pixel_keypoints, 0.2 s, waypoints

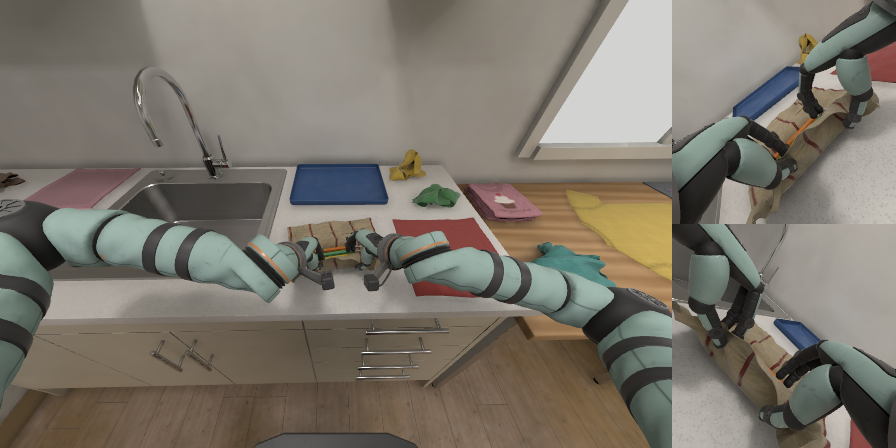R 42 77 516, -28 58 77, -35 -81 48, 34, tips 13 16 105, 18 63 105, 3 63 105. L -38 93 493, 24 63 74, -6 77 -63, 0, tips 15 -41 101, 19 -48 106, 4 -32 102. Base. Head 0 35. Camera 1363, 0 -73 -68

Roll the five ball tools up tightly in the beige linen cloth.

R539502495521559501514535490t501511498i500495499m500497499 L462514500t502479488i497521490m501503498 B500500500
